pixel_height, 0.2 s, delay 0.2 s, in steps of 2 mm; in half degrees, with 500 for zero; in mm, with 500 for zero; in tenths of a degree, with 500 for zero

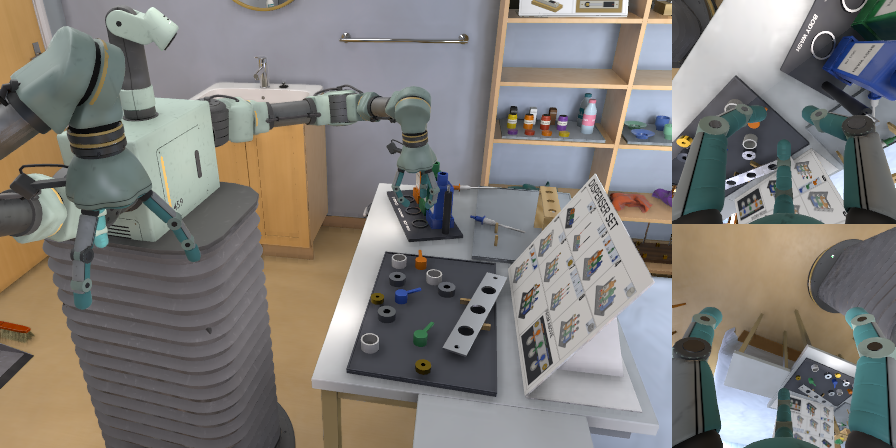R -275 362 592, 0 100 0, 29 0 96, 142, tips 0 -82 147, 71 41 147, -71 41 147. L 194 591 1233, 11 99 2, 41 -7 91, 47, tips 0 32 147, 27 -16 147, -27 -16 147. Base. Camera 1537, -1 47 88, 100 2 0

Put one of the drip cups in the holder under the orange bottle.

R125260588500500500500t500500500 L399238439500490495501t500500500i500500500m500500500 B500500500
